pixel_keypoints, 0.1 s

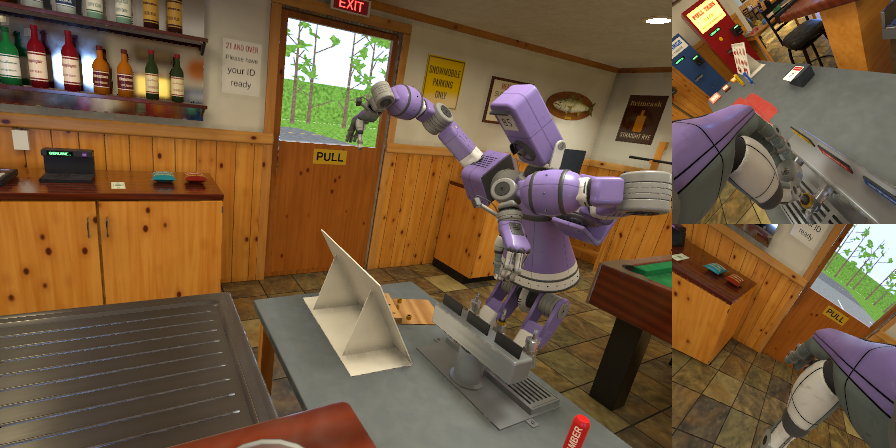R 69 -311 1430, -21 90 38, -33 -44 84, 96, tips 15 -12 123, 21 106 124, 4 106 125, -12 107 122. L 433 130 977, -14 95 28, -7 -29 95, 23, tips 16 -26 124, 25 -64 126, 6 -65 125, -10 -43 56. Base. Camera 670, 12 -95 -30

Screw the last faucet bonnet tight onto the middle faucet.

R524330500 L682537508665596498672604514t502480494i497511496m500509497r500500500 B500500500
